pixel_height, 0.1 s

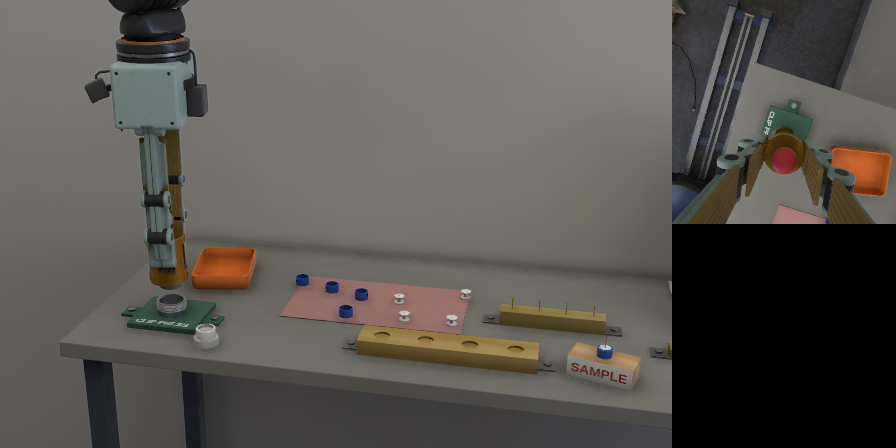R -222 432 1127, 0 100 0, 5 0 100, 48. Camera 544, 0 34 94, 100 0 0

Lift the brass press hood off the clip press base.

R166239113500500500495
